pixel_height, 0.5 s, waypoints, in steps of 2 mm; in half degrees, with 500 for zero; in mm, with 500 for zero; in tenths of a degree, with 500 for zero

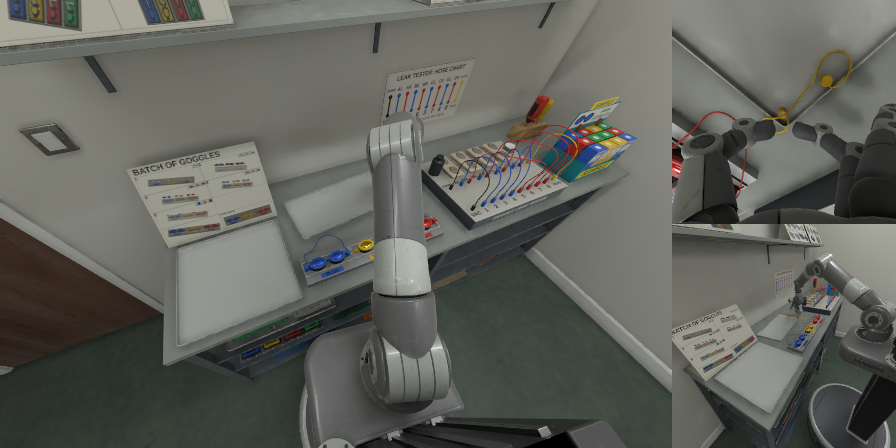R 249 720 757, 0 100 0, 34 0 94, 20, tips 0 -23 158, 30 122 159, 0 21 160, -30 124 157. Base. Camera 1592, 0 78 62, 100 0 0

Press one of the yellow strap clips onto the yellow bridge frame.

R391185444501487500499t500500500i500504496m500500500r500500500 B500500500
